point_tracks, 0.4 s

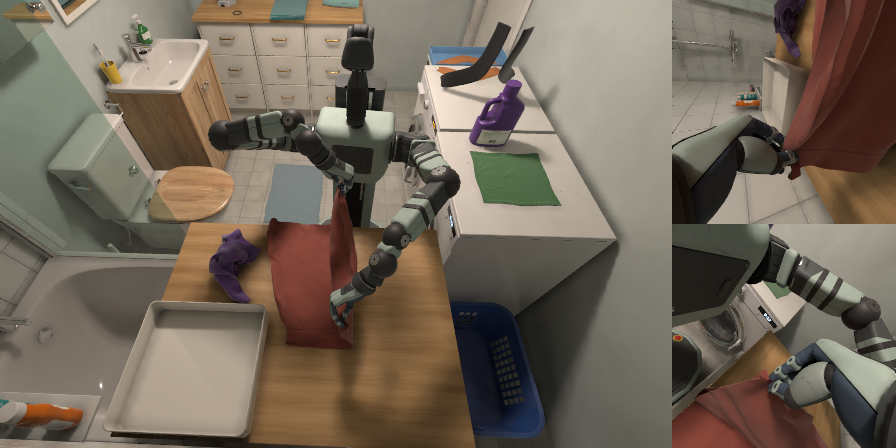R 23 -122 996, -1 59 81, 100 3 -1, 0, tips 12 29 103, 18 39 104, 3 38 106, -11 38 102. L 15 255 847, -2 94 34, 100 3 -2, 0, tips 15 -36 104, 17 -49 105, 3 -40 107, -10 -38 102. Base. Camera 1821, 0 -58 -81
0: (343.1, 155.6, 0.899)
1: (339.0, 184.5, 0.996)
2: (345.3, 184.7, 0.996)
3: (0.012, 0.029, 0.103)
4: (0.018, 0.039, 0.104)
5: (0.003, 0.038, 0.106)
6: (-0.011, 0.038, 0.102)
10: (341.9, 278.7, 0.805)
11: (344.3, 318.0, 0.846)
12: (336.9, 317.7, 0.847)
13: (0.015, -0.036, 0.104)
14: (0.017, -0.049, 0.105)
15: (0.003, -0.040, 0.107)
16: (-0.010, -0.038, 0.102)
base: (0.000, 0.000, 0.000)

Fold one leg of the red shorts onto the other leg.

0: (324.4, 156.8, 0.908)
1: (321.8, 185.3, 1.004)
2: (328.2, 185.5, 1.004)
3: (0.019, 0.068, 0.078)
4: (0.014, 0.014, 0.088)
5: (0.005, 0.025, 0.097)
10: (330.0, 279.2, 0.812)
11: (332.9, 318.2, 0.853)
12: (325.5, 317.9, 0.853)
13: (0.020, -0.077, 0.075)
14: (0.017, -0.024, 0.092)
15: (0.005, -0.025, 0.097)
